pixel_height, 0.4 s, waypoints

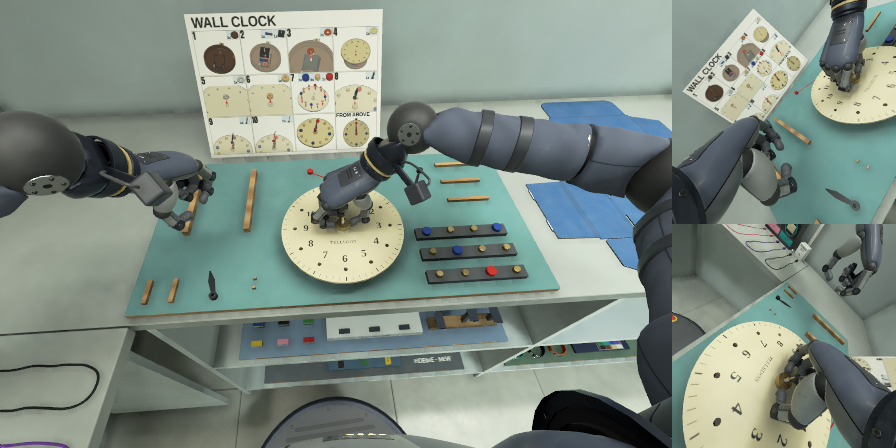R 12 468 344, 1 100 0, -99 1 -15, 14, tips 17 26 107, 18 67 107, 7 43 73, -10 41 64, -22 40 57. L -220 377 305, 0 100 0, -36 0 -93, 11, tips 17 -29 107, 18 -65 108, 7 -44 74, -10 -41 66, -21 -39 60. Camera 517, 0 80 60, 100 0 0

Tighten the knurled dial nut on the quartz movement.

R340225049500400501499t500500500i500500500m500500501r500500501l500500501 L196210139500500500501t501500500i500500500m500500500r500500500l500500500
